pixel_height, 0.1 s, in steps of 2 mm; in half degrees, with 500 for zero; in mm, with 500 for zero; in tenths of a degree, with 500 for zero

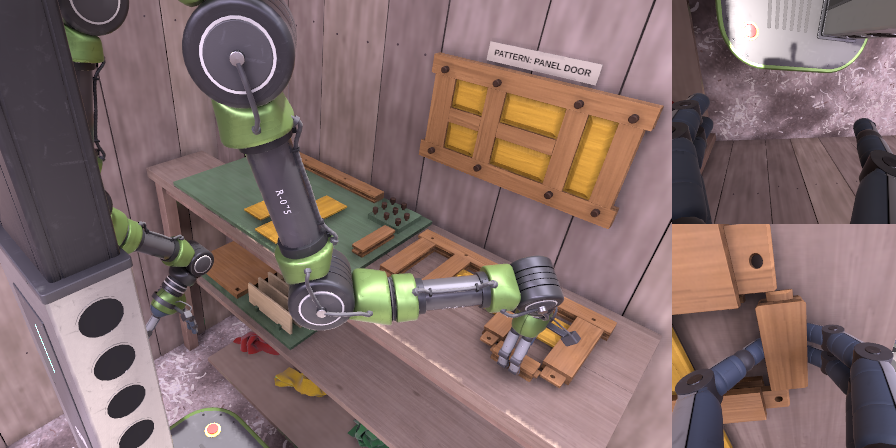R 387 707 633, -2 100 -2, -69 -3 -72, 26, tips 0 -21 144, 12 22 146, -12 22 146. L -400 956 889, -12 98 -13, -68 -17 -72, 126, tips 0 75 145, 12 -74 147, -12 -74 147. Base. Camera 1574, 3 54 84, 100 -5 0

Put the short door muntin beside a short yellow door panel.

R519352433500500500485t500527488i500472488m500473489 L167336309500500500500 B500500500
